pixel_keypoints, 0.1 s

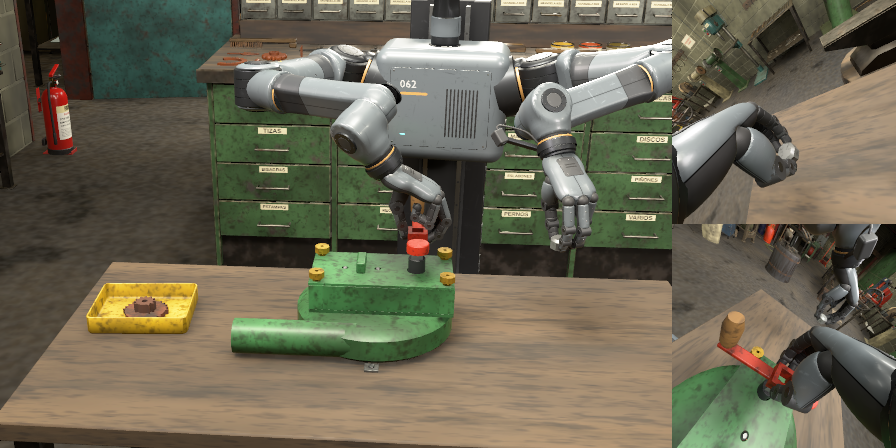R 143 14 1483, 1 90 44, 100 1 -6, 27, tips 17 25 123, 25 68 124, 6 68 124, -14 43 56. L 373 23 1417, 1 93 38, -32 -36 88, 22, tips 17 -28 123, 25 -68 124, 6 -65 124, -14 -43 56. Base. Camera 763, 0 -93 -38

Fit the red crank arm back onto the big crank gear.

R583418501571512501590513502t510554468i498471488m500471485r500500500 L729416500717514496726523505t505467486i498521493m500515494r500500500 B500500500
